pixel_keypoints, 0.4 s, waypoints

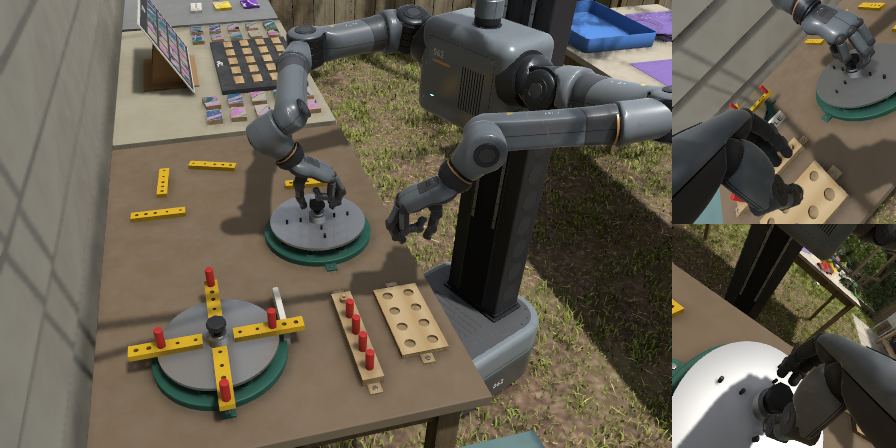R -42 -51 1412, 0 81 59, 99 -10 14, 48, tips 17 15 123, 26 79 125, 6 79 124, -13 40 66. L 151 17 1186, 0 81 58, 100 -1 1, 33, tips 17 -22 124, 26 -72 125, 6 -71 125, -13 -40 66. Base. Camera 871, 0 -81 -58

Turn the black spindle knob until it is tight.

R481398499473475488488457510t500500500i500500500m500500500r500500500 L582432500590512500565512500t500500500i500500500m500500500r500500500 B500500500
